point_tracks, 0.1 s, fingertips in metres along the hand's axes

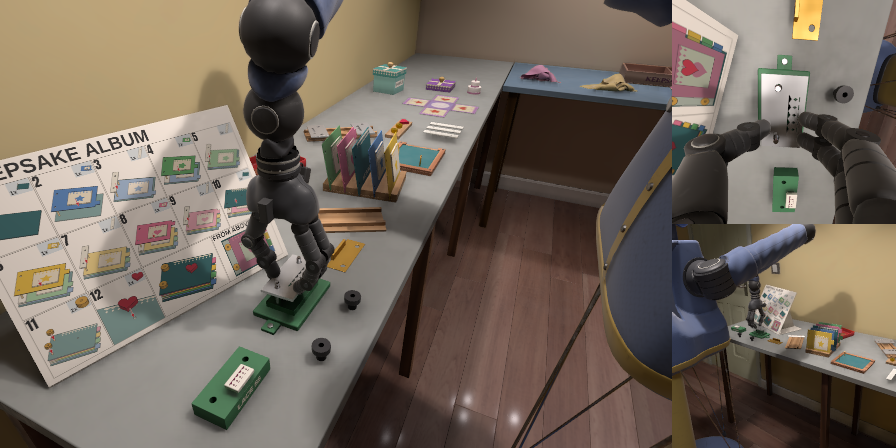R -77 78 684, 1 85 53, 91 22 -36, 35, tips 0 -29 176, 15 28 177, -15 28 177. Base. Camera 509, 1 -84 -54
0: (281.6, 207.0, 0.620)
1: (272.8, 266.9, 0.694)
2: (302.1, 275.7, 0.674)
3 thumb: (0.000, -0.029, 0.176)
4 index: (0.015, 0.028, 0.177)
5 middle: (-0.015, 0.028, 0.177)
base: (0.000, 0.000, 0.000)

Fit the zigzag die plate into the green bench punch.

0: (281.8, 213.4, 0.626)
1: (277.0, 273.3, 0.697)
2: (298.2, 279.8, 0.683)
3 thumb: (0.000, -0.001, 0.164)
4 index: (0.015, 0.006, 0.170)
5 middle: (-0.015, 0.007, 0.170)
